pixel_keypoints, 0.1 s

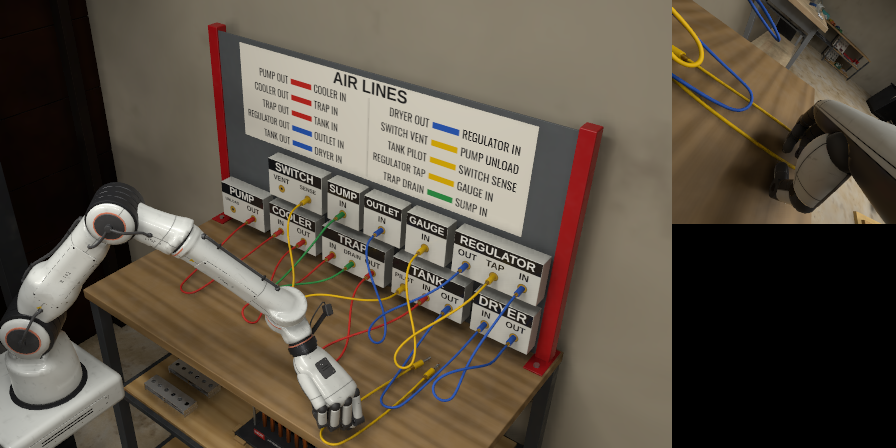R 0 447 1653, 0 85 53, 71 38 -60, 8, tips 25 45 154, 25 86 155, 8 62 105, -14 58 93, -31 55 84. Base. Camera 1251, 0 -85 -53

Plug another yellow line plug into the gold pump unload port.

R499734500496788499502796501t500503500i500498502m500500500r500499500l501501500
